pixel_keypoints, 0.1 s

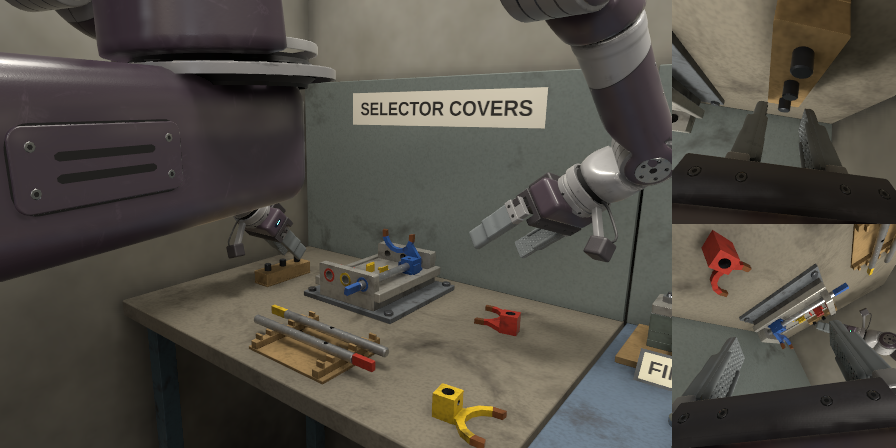R 249 27 754, -54 50 68, -83 -16 -54, 94. L -94 52 1059, 48 56 67, -74 -14 65, 36. Camera 345, -1 -97 -22

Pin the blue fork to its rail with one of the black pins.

R733461500690533501638517498 L423491505447536505466544505
